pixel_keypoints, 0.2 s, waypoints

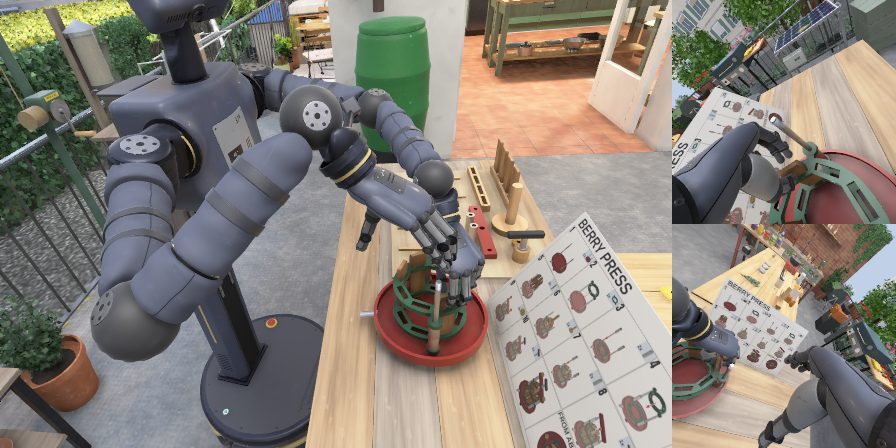R 94 35 541, 10 80 59, 96 9 -28, 96, tips 15 -12 123, 21 106 124, 4 106 125, -13 107 122, -28 104 102. L 217 134 742, 10 82 57, -28 -52 80, 22, tips 15 -28 124, 24 -65 126, 6 -66 126, -9 -40 65, -21 -39 57. Base. Camera 745, -10 -80 -59

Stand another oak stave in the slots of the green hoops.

R566424500 L617499461t500500500i500500500m500500500r500500500l500500502 B500500500
